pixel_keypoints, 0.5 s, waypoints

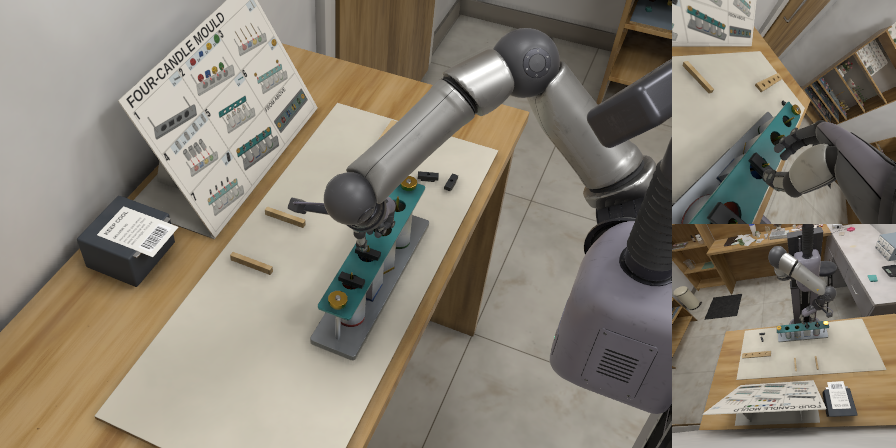R 51 22 1247, 0 69 72, 46 -64 62, 24, tips 13 22 104, 20 58 106, 5 58 105, -8 34 55. Base. Camera 1063, 0 -69 -72

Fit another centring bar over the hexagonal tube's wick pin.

R534433498525532497538502500t500498500i500500500m500501500r500500500 B500500500
